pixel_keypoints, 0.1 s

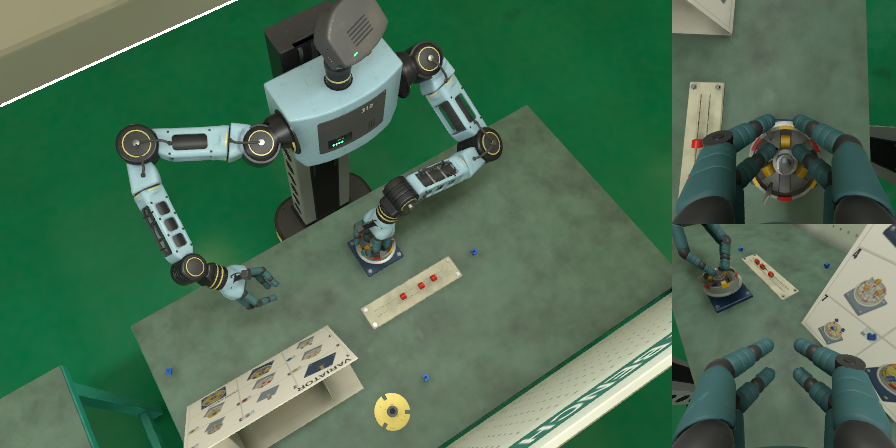R -172 173 1370, 77 30 56, -7 92 -39, 20, tips 19 -18 132, 19 18 131, -19 18 131, -19 -18 131. L 81 55 1453, -34 57 75, -54 -77 35, 17, tips 18 17 131, 19 -17 131, -19 -17 131, -19 17 131. Base. Camera 1463, -2 -39 -92

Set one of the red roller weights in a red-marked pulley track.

R391582500t500500500i500500500m500501500r500500500 L552488491532527487540538489t500500500i500500500m500500499r500500500 B500500500
